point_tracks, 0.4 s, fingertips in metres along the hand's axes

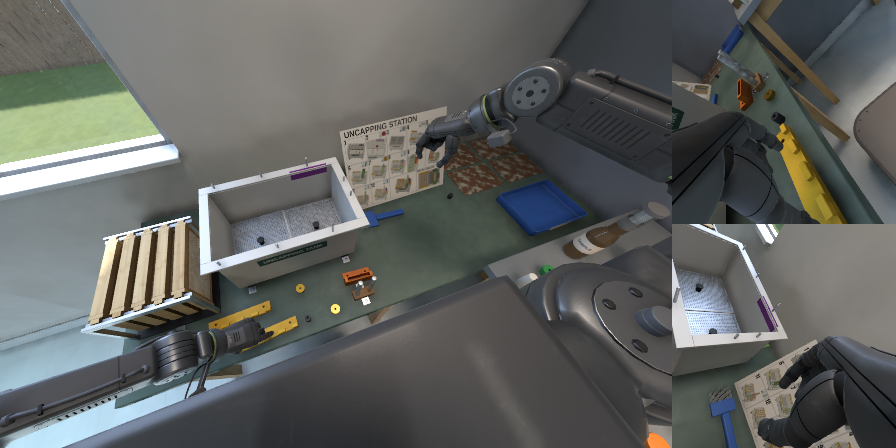R 214 -148 509, 0 54 84, -81 -49 31, 21, tips 13 16 105, 13 63 105, 5 36 62, -8 34 55, -18 33 50. L -212 304 587, -4 46 89, -92 33 -21, 51, tips 13 4 105, 13 -82 106, 5 -37 62, -8 -34 56, -18 -33 50. Base. Head -19 57. Camera 715, 0 -54 -84
0: (452.8, 106.1, 0.407)
1: (437.9, 161.4, 0.502)
2: (420.9, 154.2, 0.515)
3 thumb: (0.013, 0.016, 0.105)
4 index: (0.013, 0.063, 0.105)
5 middle: (0.005, 0.036, 0.062)
6 ring: (-0.008, 0.034, 0.055)
7 little: (-0.018, 0.033, 0.050)
10: (238.5, 339.3, 0.480)
11: (240.6, 345.1, 0.579)
12: (267.5, 333.3, 0.594)
13 thumb: (0.013, 0.004, 0.105)
14 index: (0.013, -0.082, 0.106)
15 middle: (0.005, -0.037, 0.062)
16 ring: (-0.008, -0.034, 0.056)
17 little: (-0.018, -0.033, 0.050)
base: (0.000, 0.000, 0.000)
head: (-0.338, 0.999)

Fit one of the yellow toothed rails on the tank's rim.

0: (452.8, 106.1, 0.407)
1: (437.8, 161.4, 0.502)
2: (420.8, 154.2, 0.515)
10: (243.4, 340.4, 0.507)
11: (244.7, 345.7, 0.607)
12: (270.1, 334.5, 0.621)
13 thumb: (0.013, 0.003, 0.105)
14 index: (0.013, -0.081, 0.106)
head: (-0.336, 0.999)
